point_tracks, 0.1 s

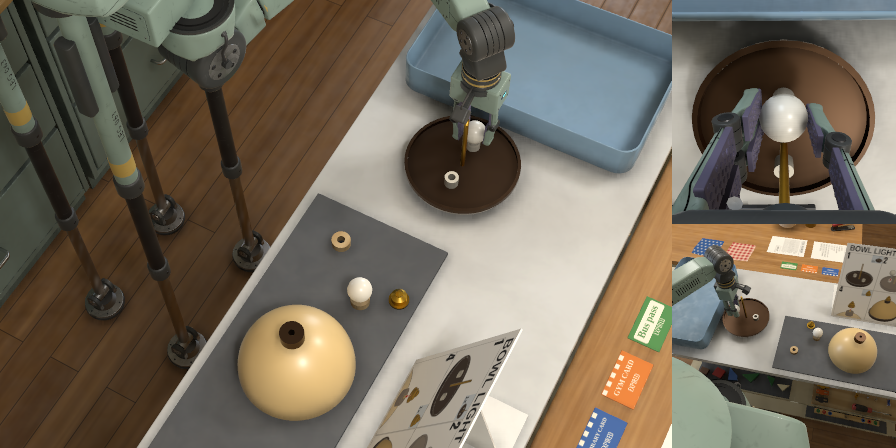R 237 -161 1909, 4 52 85, 87 41 -29, 37. Camera 2452, -4 -52 -86
0: (479.0, 84.6, 1.806)
1: (459.1, 122.2, 1.917)
2: (489.4, 134.9, 1.900)

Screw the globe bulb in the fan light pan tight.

0: (479.0, 84.5, 1.806)
1: (462.7, 121.3, 1.917)
2: (485.7, 135.6, 1.900)
